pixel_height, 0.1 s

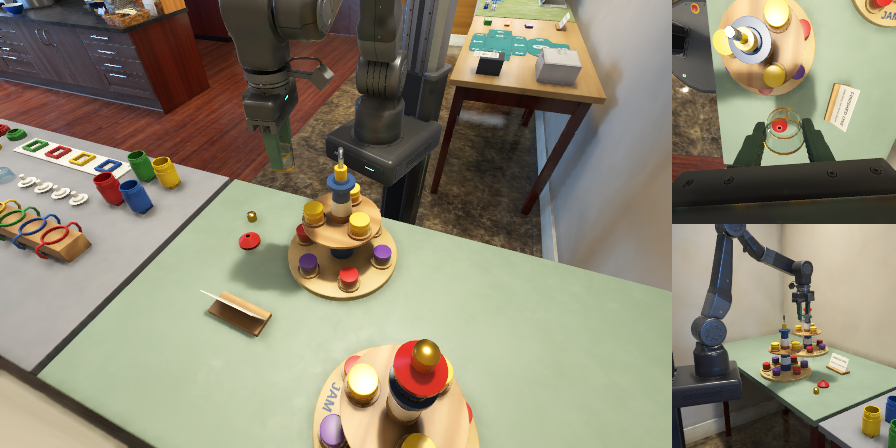R -106 319 488, 0 100 0, -22 0 -98, 42. Base. Camera 626, -2 72 70, 100 3 0

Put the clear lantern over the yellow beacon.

R307135338500498500496
